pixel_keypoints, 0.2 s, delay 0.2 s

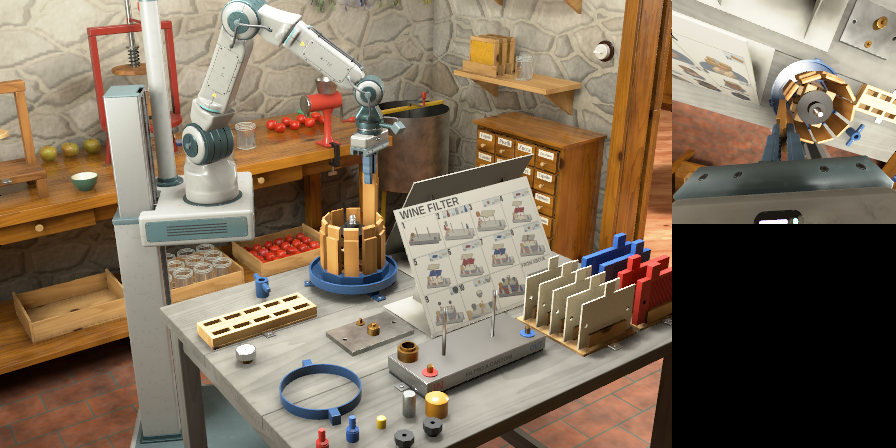R 87 -117 1979, 2 93 36, -55 31 -77, 7. Base. Camera 882, -2 -93 -37

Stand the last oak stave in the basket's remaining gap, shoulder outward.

R533400513535465511531468514 B500500500
